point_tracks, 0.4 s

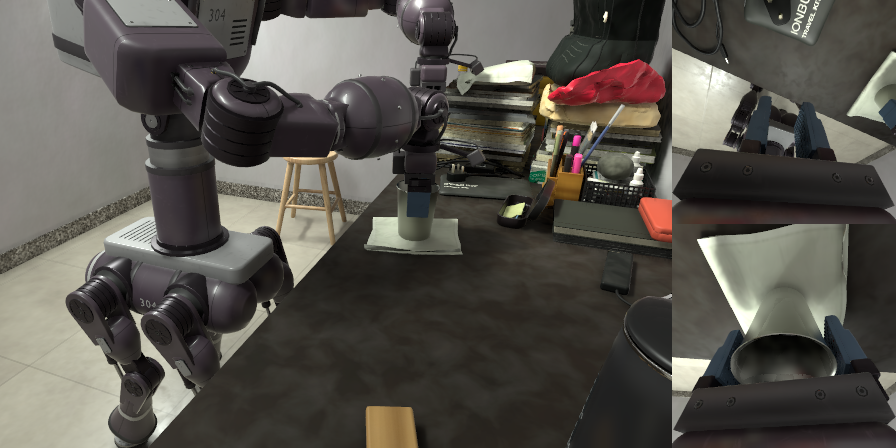R 151 -43 952, 0 91 42, -10 42 -90, 79. L 213 -257 1150, 1 91 41, -8 41 -91, 28. Camera 1172, 0 -91 -41
0: (419.9, 137.8, 0.902)
1: (414.3, 190.7, 0.997)
2: (416.8, 210.6, 0.908)
10: (432.5, 54.7, 1.101)
11: (429.6, 112.3, 1.128)
12: (427.6, 108.0, 1.172)

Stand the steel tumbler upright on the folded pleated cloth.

0: (420.1, 126.4, 0.893)
1: (414.4, 179.6, 0.995)
2: (417.5, 201.6, 0.891)
10: (432.6, 54.5, 1.101)
11: (429.8, 112.1, 1.128)
12: (427.8, 107.8, 1.172)
